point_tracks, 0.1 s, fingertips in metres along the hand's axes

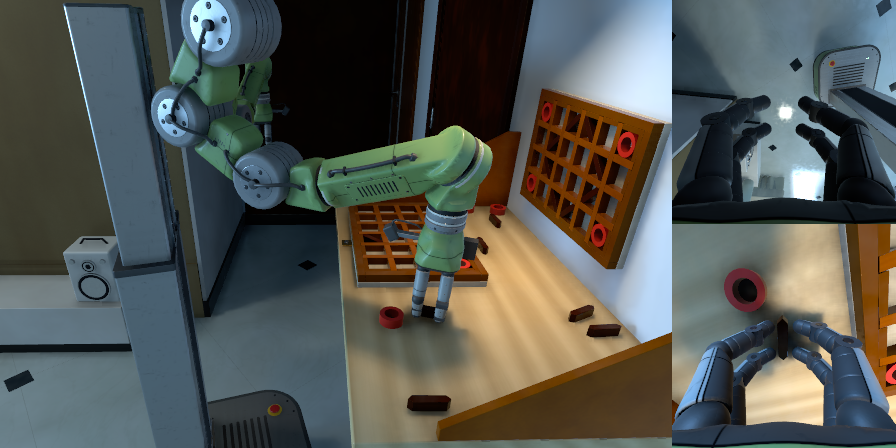R 155 136 715, -5 89 45, 30 -41 86, 20, tips 18 -18 147, 18 18 147, -18 18 147, -18 -18 147. L -240 -250 1430, -1 90 43, 11 43 -90, 30, tips 18 23 147, 18 -23 147, -18 -23 147, -18 23 147. Base. Camera 445, 1 -90 -43
0: (440.1, 241.5, 0.661)
1: (427.1, 311.8, 0.698)
2: (429.8, 298.0, 0.732)
3 thumb: (0.018, -0.018, 0.147)
4 index: (0.018, 0.018, 0.147)
5 middle: (-0.018, 0.018, 0.147)
6 ring: (-0.018, -0.018, 0.147)
10: (260.4, 110.8, 1.378)
11: (262.5, 149.6, 1.407)
12: (263.1, 145.5, 1.452)
13 thumb: (0.018, 0.023, 0.147)
14 index: (0.018, -0.023, 0.147)
15 middle: (-0.018, -0.023, 0.147)
16 ring: (-0.018, 0.023, 0.147)
base: (0.000, 0.000, 0.000)

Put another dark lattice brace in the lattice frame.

0: (440.0, 241.3, 0.661)
1: (426.9, 311.5, 0.698)
2: (429.6, 298.0, 0.731)
3 thumb: (0.018, -0.017, 0.147)
4 index: (0.018, 0.017, 0.147)
5 middle: (-0.018, 0.017, 0.147)
6 ring: (-0.018, -0.017, 0.147)
10: (260.3, 110.5, 1.378)
11: (262.5, 149.3, 1.408)
12: (263.0, 145.3, 1.452)
